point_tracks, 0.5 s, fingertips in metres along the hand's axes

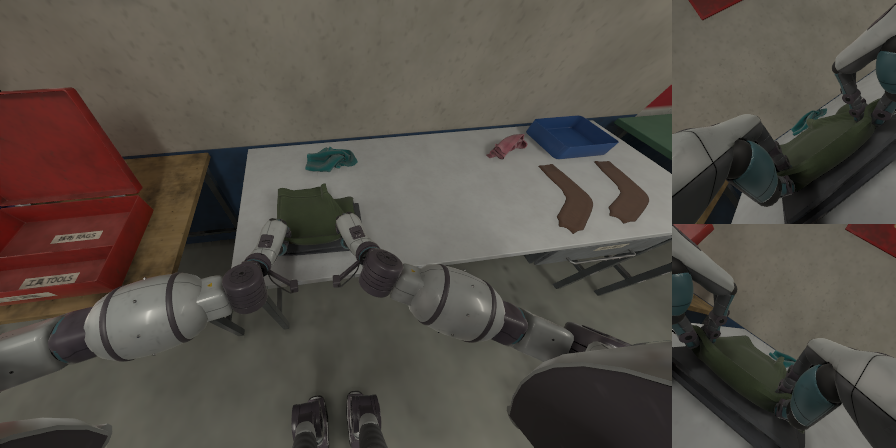R 21 28 733, -14 11 98, -24 -97 7, 3, tips 21 43 153, 30 65 156, 5 68 154. L -163 43 719, 3 8 100, -4 100 -8, 4, tips 21 -41 154, 30 -65 156, 6 -66 153. Base. Head -6 54. Camera 1487, 0 -58 -81
0: (348.8, 228.4, 0.615)
1: (342.2, 235.0, 0.732)
2: (340.5, 228.2, 0.734)
3 thumb: (0.021, 0.043, 0.153)
4 index: (0.030, 0.065, 0.156)
5 middle: (0.005, 0.068, 0.154)
10: (272.6, 235.6, 0.600)
11: (283.9, 240.1, 0.719)
12: (284.3, 232.7, 0.720)
13 thumb: (0.021, -0.041, 0.154)
14 index: (0.030, -0.065, 0.156)
15 middle: (0.006, -0.066, 0.153)
base: (0.000, 0.000, 0.000)
head: (-0.100, 0.951)

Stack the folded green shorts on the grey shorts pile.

0: (349.7, 236.5, 0.613)
1: (342.6, 240.0, 0.731)
2: (341.1, 234.1, 0.731)
3 thumb: (0.026, 0.082, 0.136)
4 index: (0.028, 0.036, 0.142)
5 middle: (0.006, 0.056, 0.148)
10: (273.2, 243.4, 0.598)
11: (284.4, 245.1, 0.717)
12: (284.8, 238.7, 0.718)
13 thumb: (0.027, -0.082, 0.137)
14 index: (0.028, -0.036, 0.142)
15 middle: (0.007, -0.056, 0.148)
head: (-0.097, 0.949)
